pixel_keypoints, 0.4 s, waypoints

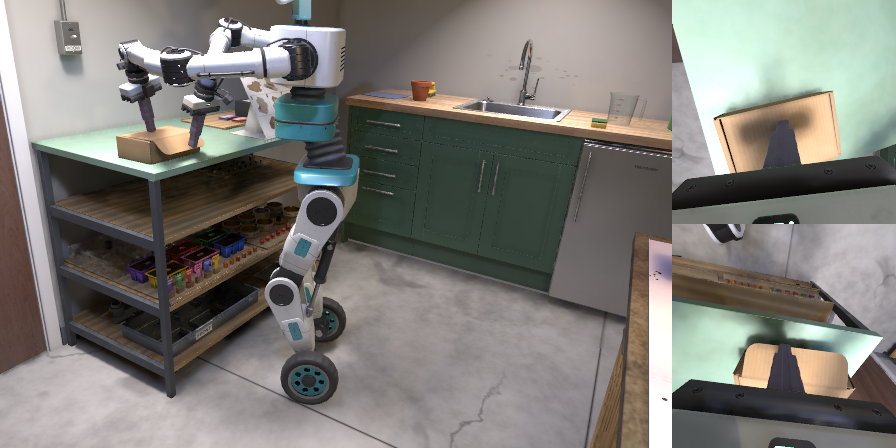R -476 -270 1710, -34 80 49, -47 30 -83, 0. L -623 -324 1730, 0 79 62, 51 -53 68, 0. Base. Camera 1307, 5 -93 -37

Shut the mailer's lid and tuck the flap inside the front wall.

R373318485369369483365371483 L306300499317349499312353499 B500500500
